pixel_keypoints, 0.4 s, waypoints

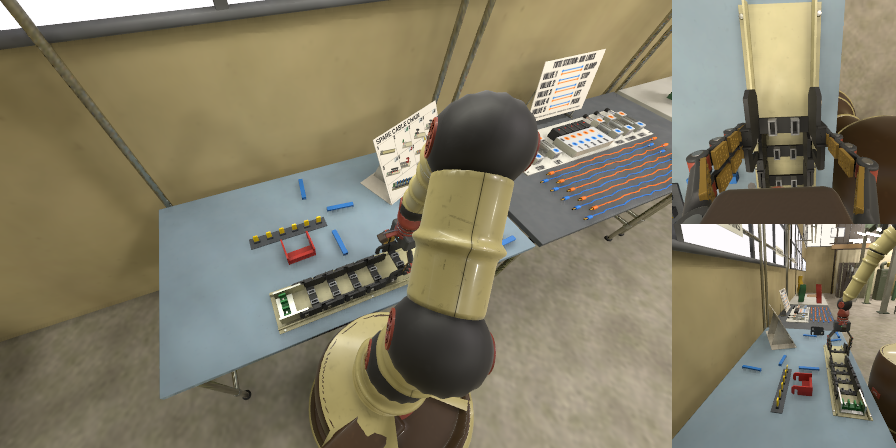R 211 117 934, 0 59 81, 37 75 -55, 109. Base. Camera 1732, 0 -59 -81

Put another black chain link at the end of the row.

R565523510550531505566572512 B500500500
